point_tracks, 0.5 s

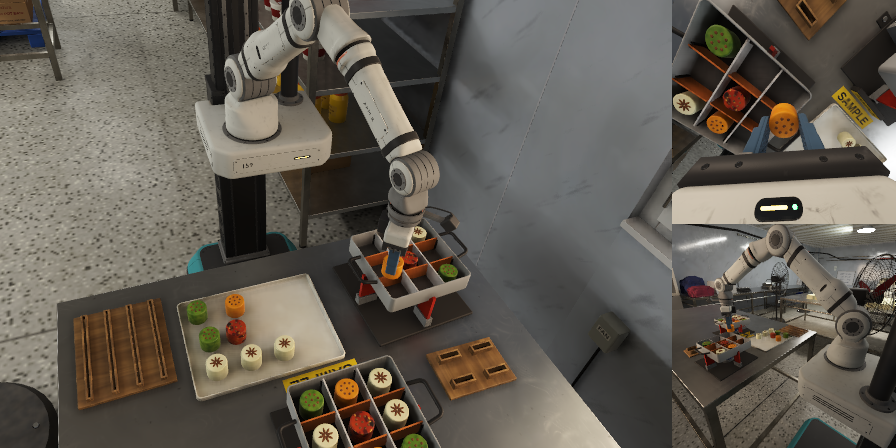R 120 76 1059, -8 74 67, -34 61 -72, 39. Base. Camera 933, 8 -74 -67
0: (403.3, 216.3, 0.979)
1: (396.9, 250.6, 1.080)
2: (389.6, 269.6, 1.037)
base: (0.000, 0.000, 0.000)

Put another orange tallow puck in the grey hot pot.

0: (440.0, 217.0, 1.002)
1: (430.2, 252.0, 1.100)
2: (425.1, 267.5, 1.064)
